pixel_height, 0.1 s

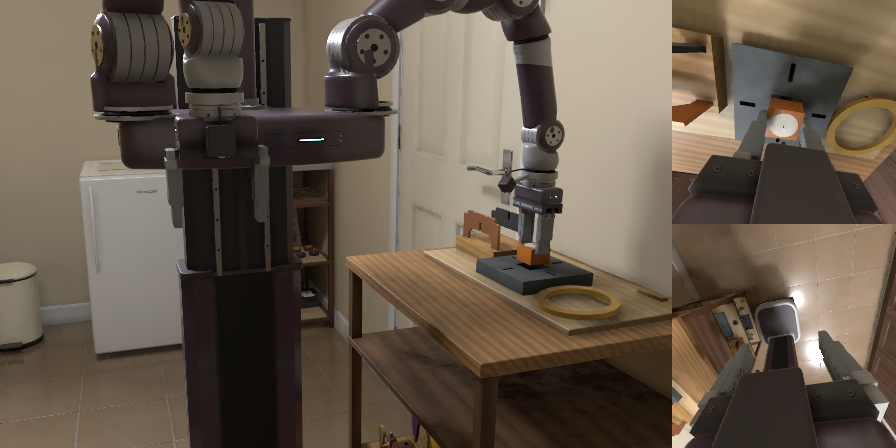R -148 175 810, 0 100 0, -95 0 -32, 94. L 401 343 1281, -1 100 0, 34 0 -94, 45. Base. Camera 426, 0 23 97, 100 0 0

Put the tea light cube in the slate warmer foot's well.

R219213251500500500500 L533245082500500500490 B500500500
